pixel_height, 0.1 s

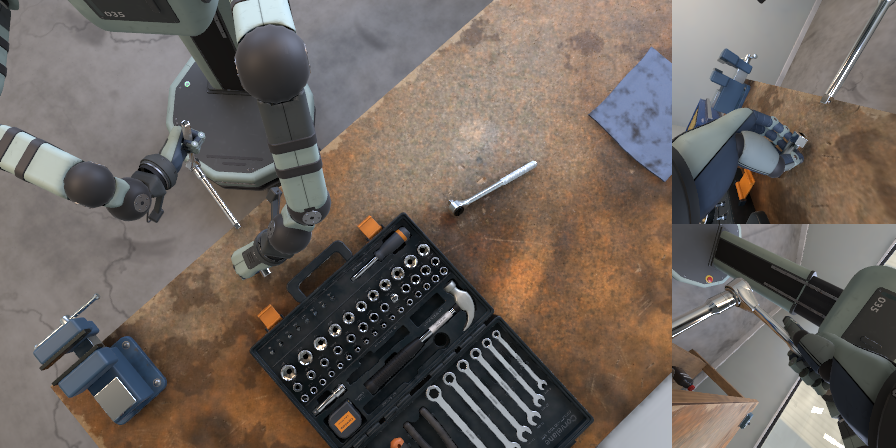R -228 887 249, 84 49 22, -35 18 92, 0, tips 54 81 66, 19 37 49, 4 36 44, -10 35 39. L -161 963 38, 6 100 -3, 91 -4 42, 15, tips 14 -24 104, 19 -53 104, 4 -52 105, -10 -48 101. Camera 984, 0 99 11, 100 0 0

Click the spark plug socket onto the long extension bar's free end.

R216144097500500501500t500499501i500501497m500503500r500502501 L256257021500500500485t502469485i498518492m500508497r500504498
